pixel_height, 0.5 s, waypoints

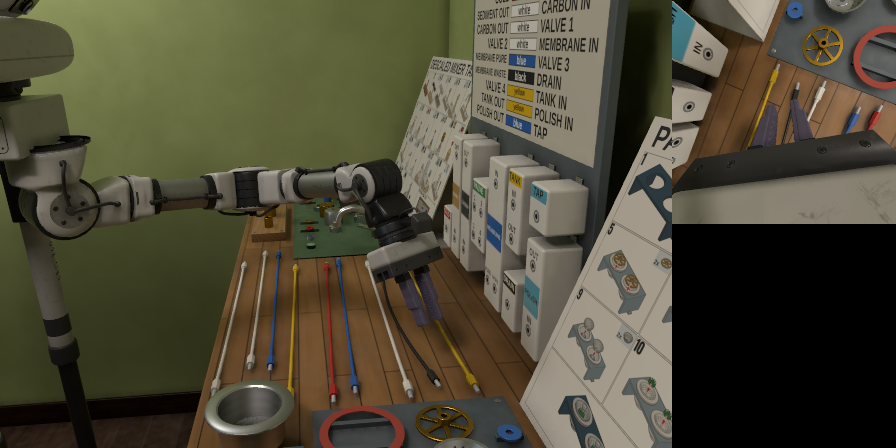R 125 411 784, 31 86 -39, -78 0 -62, 20. Base. Camera 505, -1 31 95, 100 4 0

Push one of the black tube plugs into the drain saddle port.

R433334073500552501500 B500500500
